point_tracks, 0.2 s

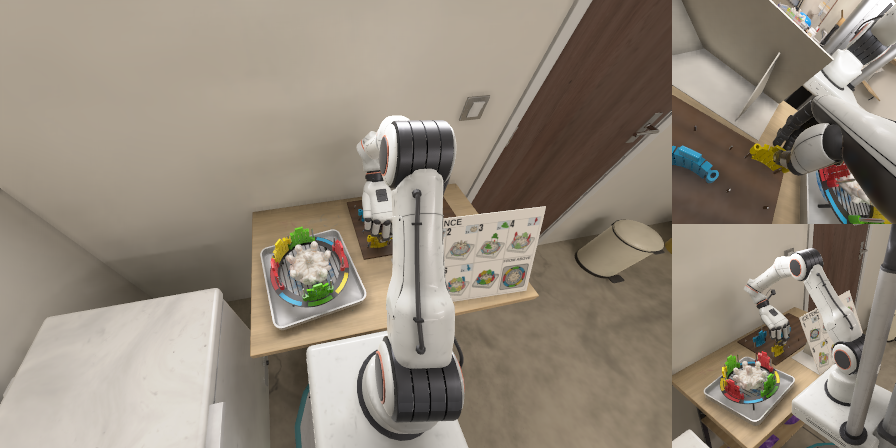R 164 31 890, 1 68 73, 18 72 -67, 3, tips 21 54 177, 34 79 178, 9 79 178, -14 57 93, -30 55 84. Base. Camera 1634, 0 -63 -77
0: (386.0, 207.3, 0.802)
1: (380.5, 229.4, 0.898)
2: (382.4, 234.3, 0.883)
3: (0.021, 0.054, 0.177)
4: (0.034, 0.079, 0.178)
5: (0.009, 0.079, 0.178)
6: (-0.014, 0.057, 0.093)
7: (-0.030, 0.055, 0.084)
base: (0.000, 0.000, 0.000)

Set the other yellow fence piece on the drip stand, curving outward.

0: (387.6, 200.7, 0.778)
1: (381.9, 224.5, 0.873)
2: (383.7, 228.8, 0.860)
3: (0.023, 0.072, 0.171)
4: (0.032, 0.072, 0.175)
5: (0.009, 0.072, 0.175)
6: (-0.014, 0.057, 0.089)
7: (-0.029, 0.055, 0.081)
